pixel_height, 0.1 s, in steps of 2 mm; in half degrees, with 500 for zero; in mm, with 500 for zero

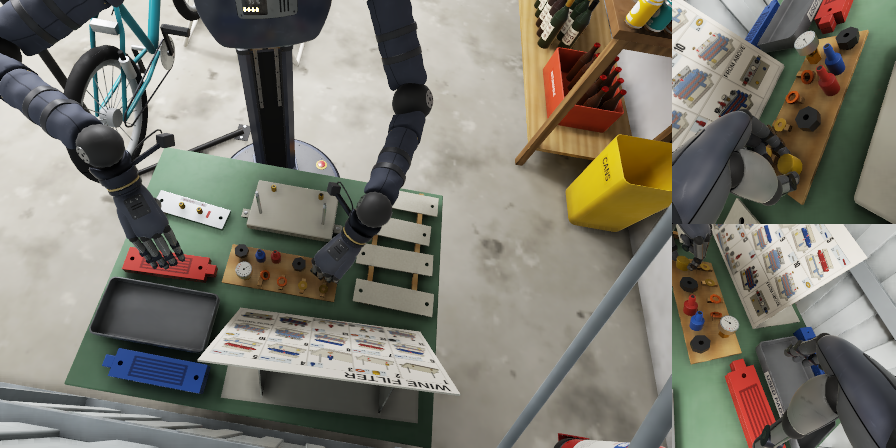R -293 799 348, 0 100 0, 54 0 -84, 96, tips 15 -12 123, 21 106 124, 4 106 125, -13 107 122, -28 104 102. L 47 925 331, 0 100 0, 74 0 67, 7, tips 15 -32 124, 16 -65 125, 6 -43 71, -10 -40 63, -21 -39 57. Camera 1751, 7 90 44, 100 -8 0

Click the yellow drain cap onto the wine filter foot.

R166234476t500500500i500500500m500500500r500500500l500500500 L326266416500500500493t502483494i502518494m500500498r500500498l500500498
